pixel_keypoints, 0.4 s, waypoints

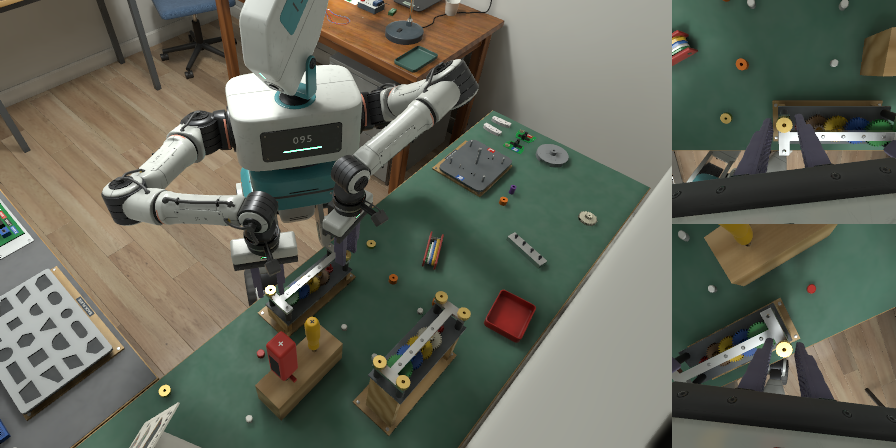R -147 146 1078, -2 65 76, -98 14 -14, 35. L 24 70 1147, -2 65 76, -58 61 -54, 35. Base. Camera 1029, 2 -65 -76

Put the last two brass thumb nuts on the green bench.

R429548500442606486426585514 L511493500497543512520542487 B500500500
